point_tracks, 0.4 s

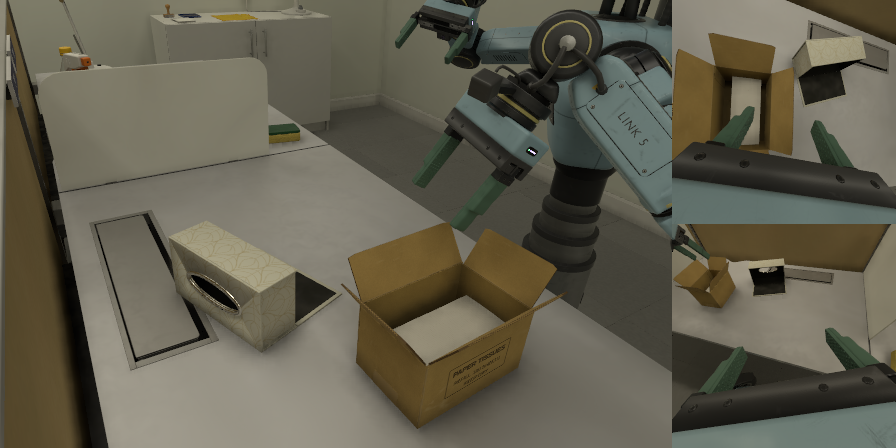R 188 -374 1053, -56 79 -26, -80 -43 43, 110. L 130 -32 605, -54 75 37, -38 -62 69, 80. Camera 1244, 3 -87 -50
0: (451.0, 10.3, 1.085)
1: (450.3, 56.6, 1.026)
2: (397.1, 39.9, 1.081)
10: (506.7, 115.6, 0.561)
11: (420.5, 174.6, 0.640)
12: (463.8, 221.9, 0.571)

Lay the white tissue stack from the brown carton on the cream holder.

0: (450.9, 10.3, 1.085)
1: (450.2, 56.6, 1.026)
2: (397.1, 39.9, 1.081)
10: (503.2, 152.6, 0.549)
11: (427.9, 227.1, 0.619)
12: (488.3, 268.3, 0.548)
